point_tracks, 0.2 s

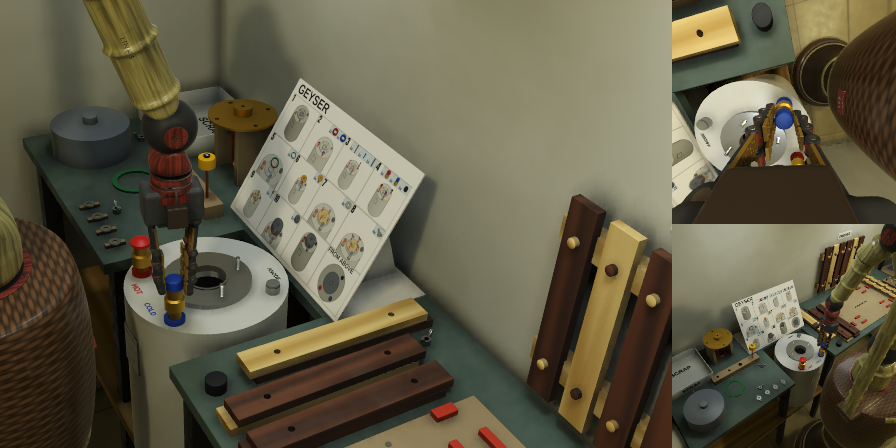R -263 91 1470, -7 84 53, -94 13 -33, 28. Base. Camera 986, 7 -84 -54
0: (171.2, 216.2, 1.406)
1: (187.5, 276.7, 1.477)
2: (158.1, 281.1, 1.462)
base: (0.000, 0.000, 0.000)

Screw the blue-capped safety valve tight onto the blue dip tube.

0: (171.5, 216.0, 1.407)
1: (185.7, 280.8, 1.468)
2: (160.7, 276.6, 1.473)
